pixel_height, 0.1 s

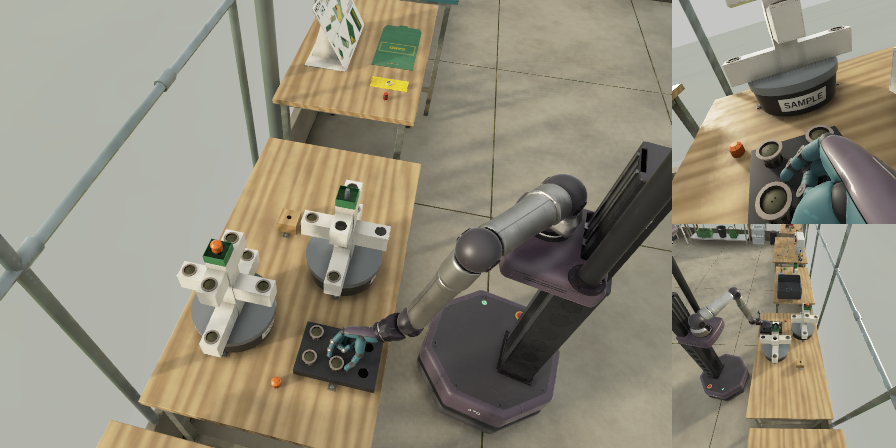R 35 1297 550, -49 63 -60, -77 0 64, 30, tips 15 15 124, 15 78 126, 7 44 74, -10 40 66, -21 39 59. Base. Camera 1359, 2 78 63, 100 -2 0

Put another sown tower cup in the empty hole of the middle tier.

R337361052500500500499t500500500i500500500m500500500r500500500l501500499 B500500500
